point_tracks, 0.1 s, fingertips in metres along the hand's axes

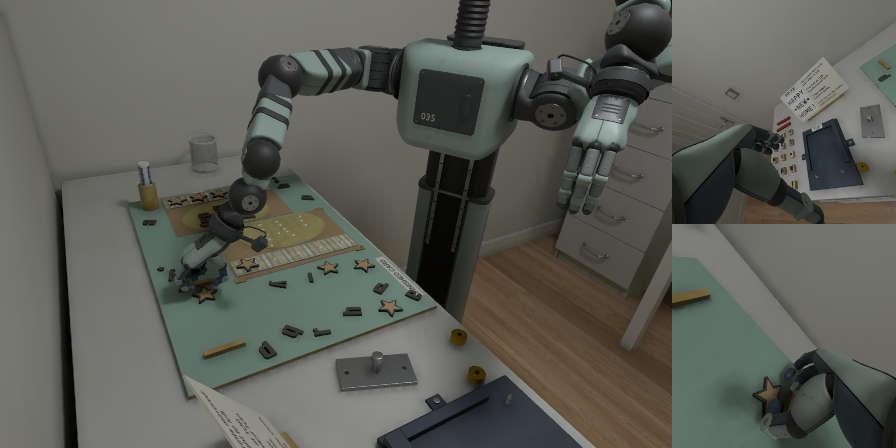R -252 123 861, -4 86 51, -91 17 -37, 19, tips 13 18 91, 14 62 92, 5 36 62, -8 34 55. L 304 -47 579, -5 86 51, 52 -41 75, 81, tips 13 10 103, 18 -89 104, 3 -89 105, -11 -90 102. Base. Camera 584, 5 -86 -50
0: (196.4, 234.0, 0.800)
1: (213.7, 285.0, 0.868)
2: (193.0, 289.5, 0.854)
3 thumb: (0.013, 0.018, 0.091)
4 index: (0.014, 0.062, 0.092)
5 middle: (0.005, 0.036, 0.062)
6 ring: (-0.008, 0.034, 0.055)
10: (604.0, 92.9, 0.518)
11: (575.9, 173.9, 0.617)
12: (566.1, 201.5, 0.541)
13 thumb: (0.013, 0.010, 0.103)
14 index: (0.018, -0.089, 0.104)
15 middle: (0.003, -0.089, 0.105)
16 ring: (-0.011, -0.090, 0.102)
base: (0.000, 0.000, 0.000)

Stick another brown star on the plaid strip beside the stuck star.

0: (196.9, 238.0, 0.804)
1: (214.4, 288.4, 0.872)
2: (193.1, 293.0, 0.858)
3 thumb: (0.013, 0.017, 0.091)
4 index: (0.014, 0.063, 0.092)
6 ring: (-0.008, 0.034, 0.054)
10: (603.9, 92.9, 0.518)
11: (576.0, 174.0, 0.616)
12: (566.1, 201.6, 0.541)
